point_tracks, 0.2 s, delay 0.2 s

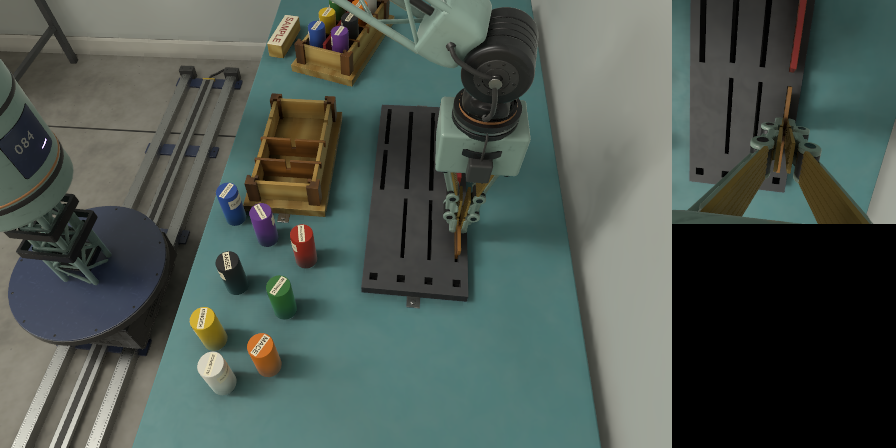R 217 -10 895, 5 57 82, 99 8 -12, 4. Camera 775, -5 -57 -82
0: (469.5, 172.7, 0.797)
1: (451.5, 216.9, 0.897)
2: (465.2, 217.9, 0.894)

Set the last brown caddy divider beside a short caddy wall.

0: (460.9, 144.4, 0.768)
1: (444.8, 193.8, 0.867)
2: (456.7, 193.9, 0.865)
